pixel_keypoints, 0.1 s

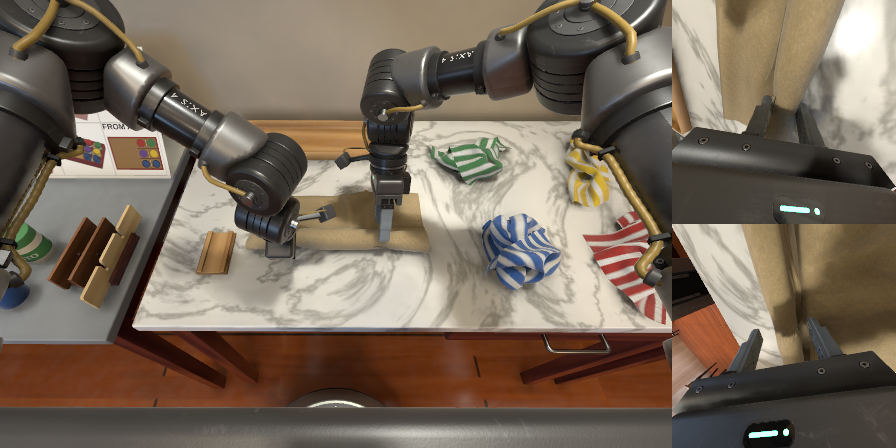R 95 4 634, 0 87 49, 1 -49 87, 64. L -97 27 648, 0 20 98, 0 98 -20, 35. Base. Head 0 54. Camera 1391, 0 -58 -81

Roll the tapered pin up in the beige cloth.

R552427467548523501543485490 L443501499453535500454500498 B500500500 E501500
